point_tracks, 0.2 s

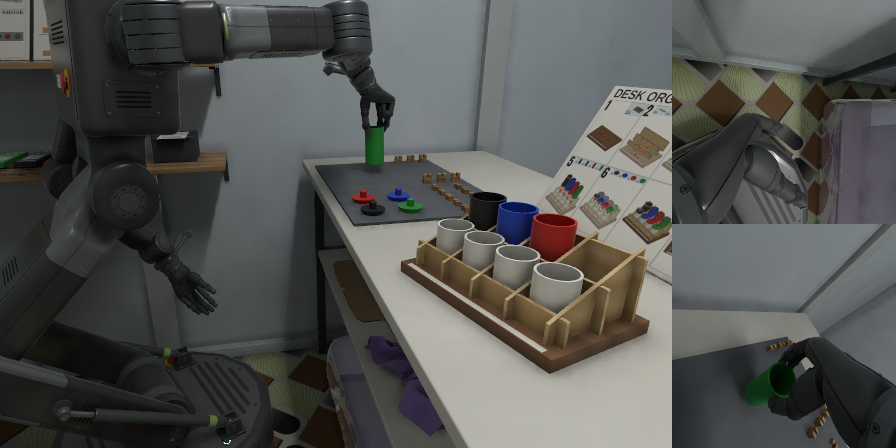R 111 -270 1309, 5 92 39, 66 -33 68, 47, tips 15 14 124, 24 77 125, 6 76 125, -10 42 57, -21 41 52. L -369 223 1382, 82 56 -14, 21 -52 -83, 96, tips 15 12 123, 21 -106 124, 4 -106 125, -13 -107 122, -28 -104 102. Base. Camera 1091, -1 -94 -34
0: (373.0, 84.0, 1.262)
1: (366.7, 130.1, 1.286)
2: (381.0, 125.7, 1.332)
3: (0.015, 0.014, 0.124)
4: (0.024, 0.077, 0.125)
5: (0.006, 0.076, 0.125)
6: (-0.010, 0.042, 0.057)
7: (-0.021, 0.041, 0.052)
10: (180.7, 274.5, 1.398)
11: (211.5, 289.7, 1.334)
12: (211.8, 304.7, 1.430)
13: (0.015, 0.012, 0.123)
14: (0.021, -0.106, 0.124)
15: (0.004, -0.106, 0.125)
16: (-0.013, -0.107, 0.122)
17: (-0.028, -0.104, 0.102)
base: (0.000, 0.000, 0.000)

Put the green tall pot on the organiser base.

0: (373.1, 84.0, 1.261)
1: (368.5, 129.6, 1.290)
2: (379.6, 126.2, 1.325)
3: (0.016, 0.029, 0.122)
4: (0.023, 0.069, 0.125)
5: (0.006, 0.069, 0.123)
6: (-0.011, 0.042, 0.056)
7: (-0.021, 0.040, 0.052)
10: (180.7, 274.5, 1.399)
11: (211.5, 289.8, 1.334)
12: (211.8, 304.6, 1.430)
